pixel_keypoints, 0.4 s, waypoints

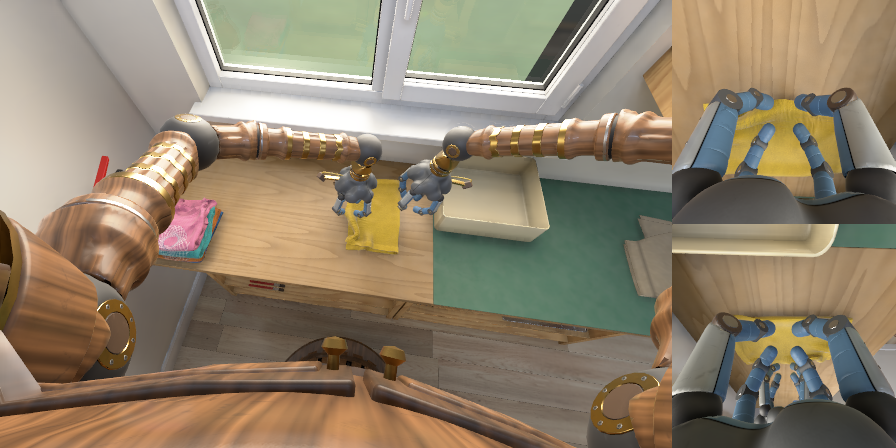R 243 -72 974, -20 43 88, -77 48 -41, 40, tips 0 -31 177, 29 0 177, 0 29 177, -28 0 177. L 48 -65 1031, -11 45 89, -66 -70 27, 49, tips 0 34 179, 34 0 178, 0 -34 179, -34 0 178. Base. Camera 1774, 0 -47 -88

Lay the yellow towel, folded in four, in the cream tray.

R591438510579460511565474505t500498501i504500502m500504502r496500501 L521449523505464520521488521t500501500i501500500m500499500r499500500 B500500500
